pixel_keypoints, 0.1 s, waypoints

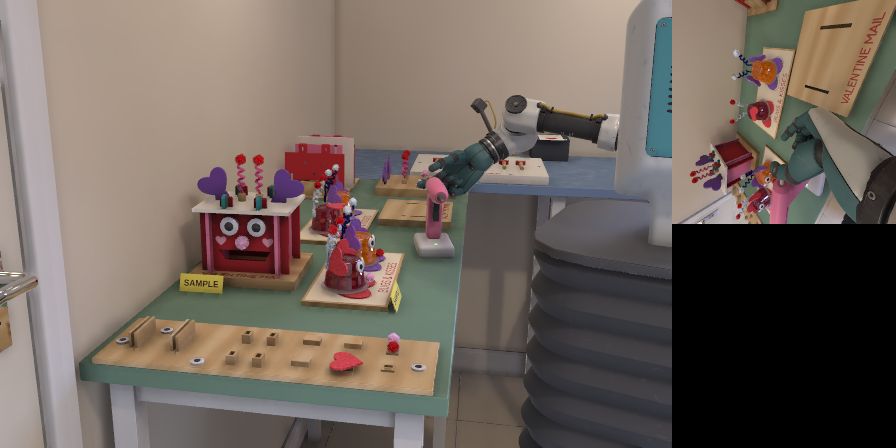R 192 -100 1502, -78 25 -57, -35 58 73, 23, tips 15 20 125, 15 73 126, 6 44 74, -10 40 66, -22 39 60. Base. Camera 434, 0 -96 -27

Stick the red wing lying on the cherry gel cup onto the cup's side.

R605438498554440526554463518t500505500i500494500m500500500r500501500l500500500 B500500500
